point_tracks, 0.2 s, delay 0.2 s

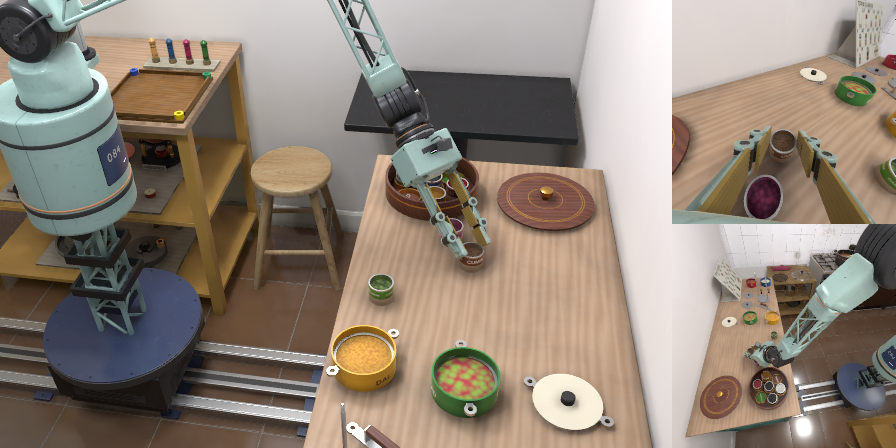R 285 36 1506, 44 89 -11, -84 37 -40, 51. Camera 1050, -4 -78 -63
0: (442.2, 190.1, 1.519)
1: (480.5, 233.4, 1.521)
2: (455.2, 246.0, 1.492)

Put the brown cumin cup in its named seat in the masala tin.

0: (442.2, 184.9, 1.512)
1: (479.8, 229.0, 1.512)
2: (455.7, 240.7, 1.486)
